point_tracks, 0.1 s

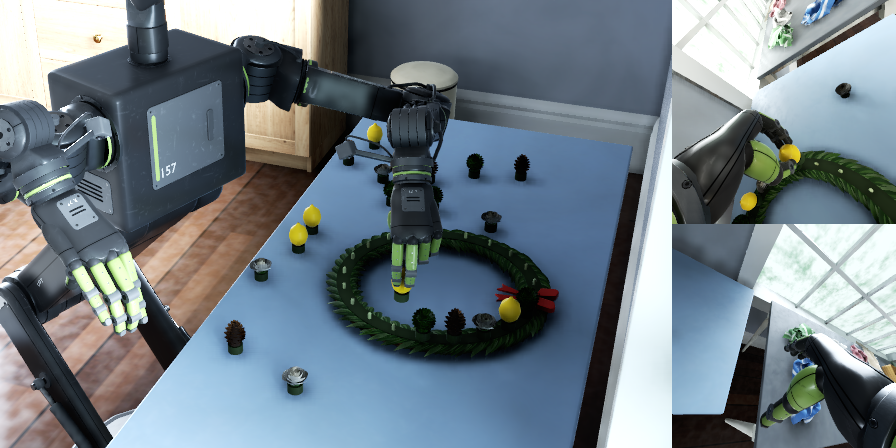R -279 89 1238, -2 87 50, 78 33 -54, 96, tips 15 -12 123, 21 106 124, 4 106 125, -13 107 122, -28 104 102. L 102 75 1594, -1 87 50, -2 -50 87, 22, tips 15 -28 124, 24 -64 125, 6 -66 126, -10 -43 56, -22 -42 51. Base. Camera 1775, 2 -87 -50
0: (92.9, 210.2, 1.178)
1: (71.9, 280.1, 1.269)
2: (135.6, 315.3, 1.207)
3: (0.015, -0.012, 0.123)
4: (0.021, 0.106, 0.124)
5: (0.004, 0.106, 0.125)
6: (-0.013, 0.107, 0.122)
7: (-0.028, 0.104, 0.102)
10: (404.0, 203.3, 1.535)
11: (399.8, 264.2, 1.612)
12: (401.9, 278.7, 1.576)
13: (0.015, -0.028, 0.124)
14: (0.024, -0.064, 0.125)
15: (0.006, -0.066, 0.126)
16: (-0.010, -0.043, 0.056)
17: (-0.022, -0.042, 0.051)
base: (0.000, 0.000, 0.000)

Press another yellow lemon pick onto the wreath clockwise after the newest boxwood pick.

0: (93.0, 210.3, 1.178)
1: (71.9, 280.4, 1.269)
2: (135.6, 315.5, 1.207)
10: (398.7, 207.9, 1.545)
11: (394.9, 270.5, 1.616)
12: (395.3, 280.0, 1.593)
13: (0.018, -0.055, 0.114)
14: (0.021, -0.052, 0.121)
15: (0.006, -0.051, 0.119)
